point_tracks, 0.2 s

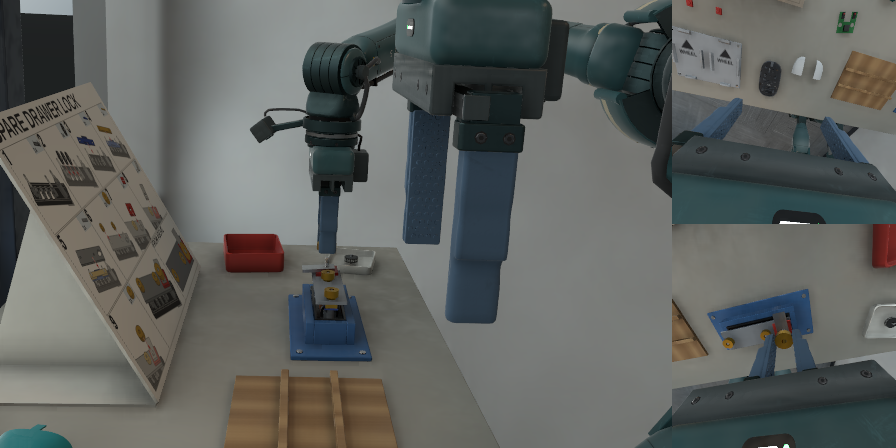R -11 20 976, -5 97 25, -7 -25 96, 24. L 53 14 387, -5 97 25, -7 -25 97, 110. Base. Camera 360, 5 -97 -25
0: (330.2, 143.1, 0.946)
1: (326.9, 243.8, 0.955)
2: (324.7, 234.2, 0.997)
10: (464.5, -1.4, 0.357)
11: (420.1, 218.9, 0.450)
12: (474.1, 296.5, 0.324)
base: (0.000, 0.000, 0.000)

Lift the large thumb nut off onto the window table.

0: (324.3, 137.4, 0.958)
1: (320.9, 236.2, 0.970)
2: (319.3, 228.4, 1.006)
10: (464.6, -1.5, 0.357)
11: (420.1, 218.8, 0.450)
12: (474.1, 296.4, 0.324)
